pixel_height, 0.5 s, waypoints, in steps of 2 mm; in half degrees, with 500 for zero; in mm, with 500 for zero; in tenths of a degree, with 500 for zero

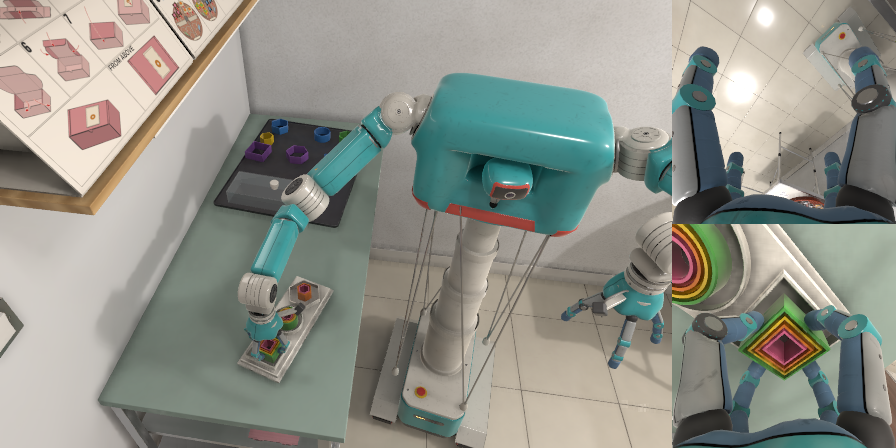R -157 1025 632, 2 100 0, -42 0 -91, 51, tips 0 -32 123, 32 0 123, 0 32 123, -32 0 122. L 490 706 474, 0 100 0, -95 0 31, 126, tips 0 73 123, 73 0 123, 0 -73 123, -73 0 123. Base. Camera 1929, 1 69 72, 100 -1 0

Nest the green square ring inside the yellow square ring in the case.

R267343454500500500505t500497500i503500500m500503500r497500500 L610326612 B500500500
